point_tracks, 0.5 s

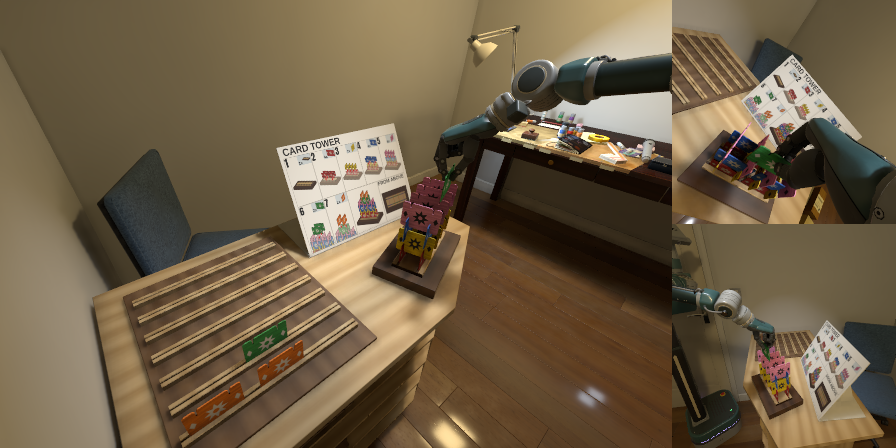R 254 -112 680, -5 82 57, -85 -34 40, 0, tips 15 39 124, 24 51 126, 6 52 125, -10 43 56, -22 41 51. Base. Camera 544, 2 -83 -56
0: (464.1, 118.9, 0.612)
1: (452.7, 174.4, 0.676)
2: (443.7, 172.0, 0.684)
3: (0.015, 0.039, 0.124)
4: (0.024, 0.051, 0.126)
5: (0.006, 0.052, 0.125)
6: (-0.010, 0.043, 0.056)
7: (-0.022, 0.041, 0.051)
base: (0.000, 0.000, 0.000)

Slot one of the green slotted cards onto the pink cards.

0: (461.7, 119.7, 0.618)
1: (450.6, 174.9, 0.681)
2: (441.5, 172.5, 0.689)
3: (0.016, 0.051, 0.120)
4: (0.022, 0.045, 0.123)
5: (0.005, 0.047, 0.123)
6: (-0.010, 0.042, 0.056)
7: (-0.021, 0.041, 0.051)
